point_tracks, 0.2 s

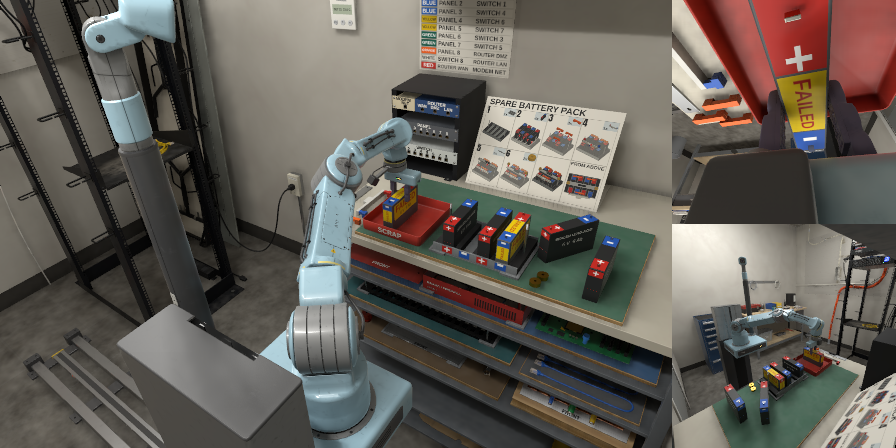R 182 -90 1463, 9 84 54, 80 27 -54, 34. Base. Camera 836, -9 -84 -54
0: (393.9, 157.2, 1.398)
1: (387.2, 191.2, 1.478)
2: (402.5, 195.3, 1.448)
base: (0.000, 0.000, 0.000)

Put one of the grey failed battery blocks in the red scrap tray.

0: (393.8, 157.5, 1.399)
1: (388.7, 192.0, 1.475)
2: (401.4, 195.3, 1.450)
